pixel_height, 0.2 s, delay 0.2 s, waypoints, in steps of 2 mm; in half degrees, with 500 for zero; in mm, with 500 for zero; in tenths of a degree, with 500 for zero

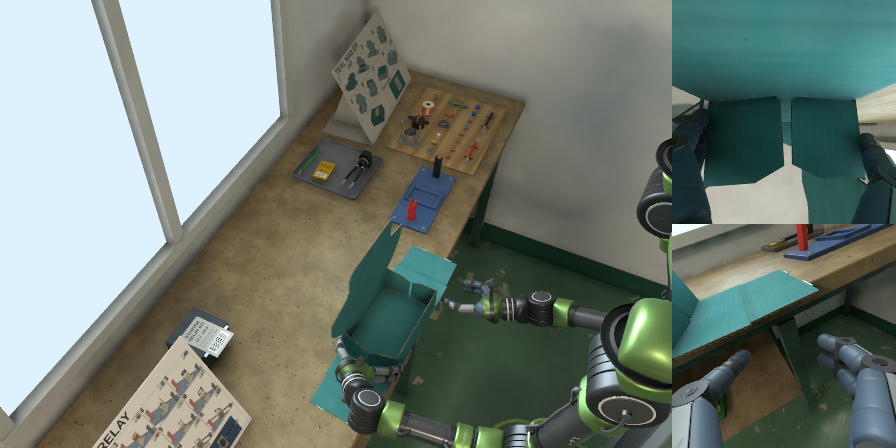R 345 1474 1052, -65 39 66, 75 17 64, 73, tips 0 -46 146, 12 45 147, -12 45 147. L 85 1406 820, 37 52 77, -86 -11 50, 126, tips 0 87 137, 12 -83 141, -12 -82 141. Base. Camera 2243, 0 75 67, 100 0 0

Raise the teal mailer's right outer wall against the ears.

R449286388500499500499t500500500i500500500m500500500 L369352419500500501500t500482508i500523508m500508504 B500500500
